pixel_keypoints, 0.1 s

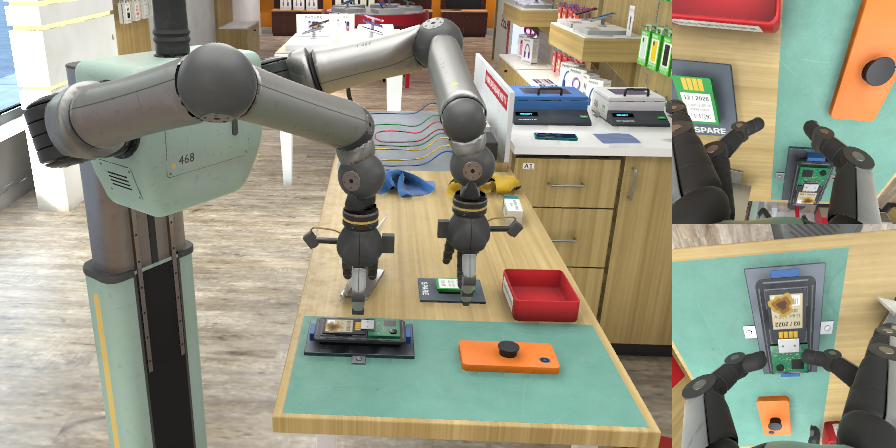R 39 139 1209, -1 93 36, 5 -36 93, 36, tips 0 -28 129, 23 100 131, 0 26 130, -23 100 131. L 234 117 1272, 0 93 36, -6 36 -93, 45, tips 0 32 145, 23 -102 129, 0 -31 146, -23 -102 129. Base. Camera 651, 0 -93 -37

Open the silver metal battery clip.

R528534513527641511527615514t500499500i500504496m500500500r500504496 L622494515620596514616571517t500500500i500499500m500500500r500499500 B500500500
